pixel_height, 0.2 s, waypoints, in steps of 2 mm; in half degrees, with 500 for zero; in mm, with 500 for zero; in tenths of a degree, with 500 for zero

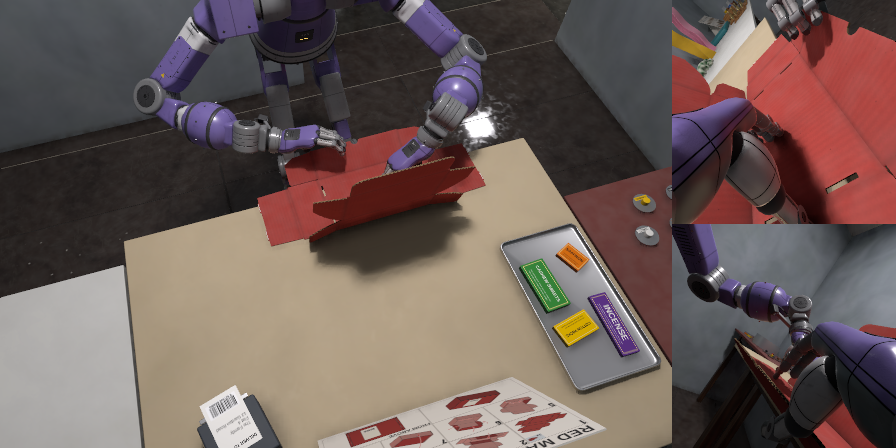R -30 1049 854, 71 70 -5, 70 -71 -5, 60, tips 14 9 125, 21 84 125, 4 84 125, -13 85 121. L 150 1075 768, 5 98 -18, 92 2 39, 96, tips 15 13 123, 21 -105 124, 4 -107 125, -13 -107 122. Base. Camera 1889, -2 86 52, 100 2 0

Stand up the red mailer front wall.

R333148432502506516495t499505500i500500500m500500500r500500500 L401184401503500498500t502497501i500499500m502500501r500500500 B500500500
